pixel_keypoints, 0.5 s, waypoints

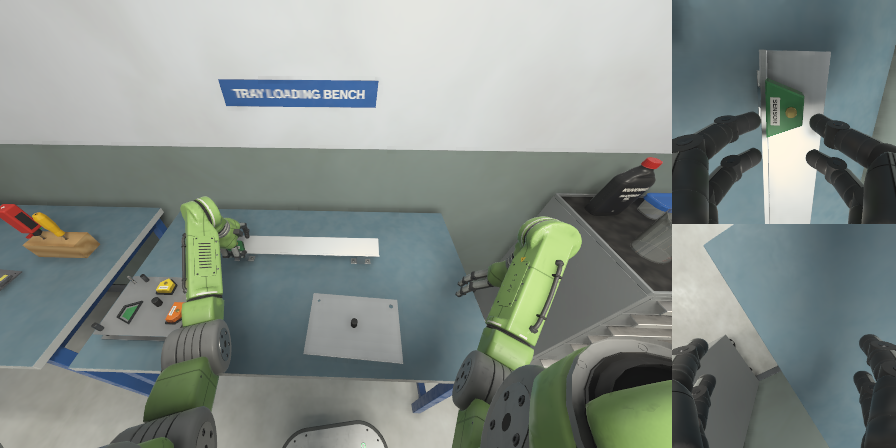R 417 206 655, 0 70 71, -88 -34 33, 126, tips 18 -74 147, 18 74 147, -18 74 147, -18 -74 147. L -331 68 831, 1 36 93, 3 -93 36, 41, tips 18 29 146, 18 -28 146, -18 -28 146, -18 29 146. Base. Camera 750, 0 -70 -71

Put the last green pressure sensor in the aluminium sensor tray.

R674575500t500500500i500500500m500500500r500500500 L392514523406522515405538525t500491499i500512498m500512498r500488498 B500500500
